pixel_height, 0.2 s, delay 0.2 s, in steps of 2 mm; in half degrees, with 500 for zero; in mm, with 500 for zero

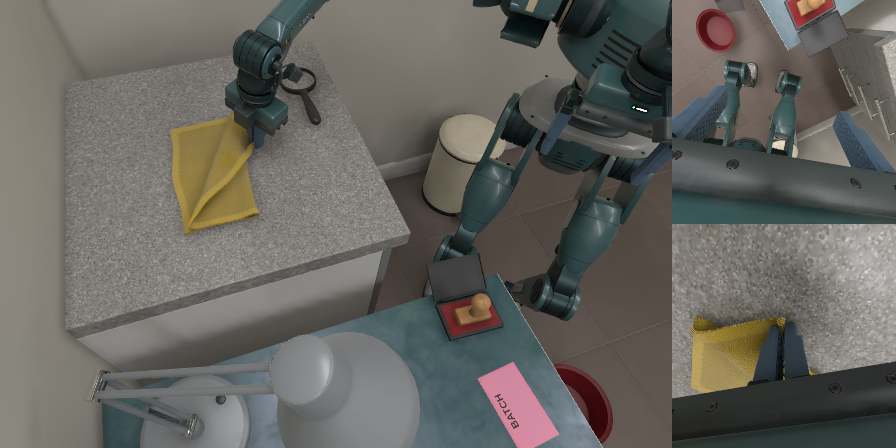R -140 632 621, -14 99 8, 82 16 -56, 4. L 364 427 398, 0 100 0, -90 0 44, 110. Camera 1516, 3 83 55, 100 -3 0

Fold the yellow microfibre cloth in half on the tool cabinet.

R243122463501490501496 L591158545
